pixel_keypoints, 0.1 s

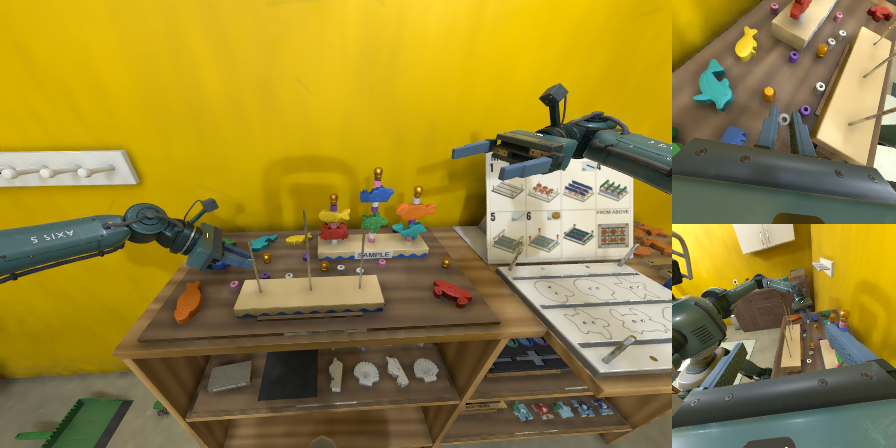R 257 -111 399, -97 23 -7, -19 -52 83, 110. L -214 88 540, 68 43 60, 39 48 -79, 17. Base. Camera 409, 0 -86 -52

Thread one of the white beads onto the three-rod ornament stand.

R703385500 L356501447410541454410529446 B500500500
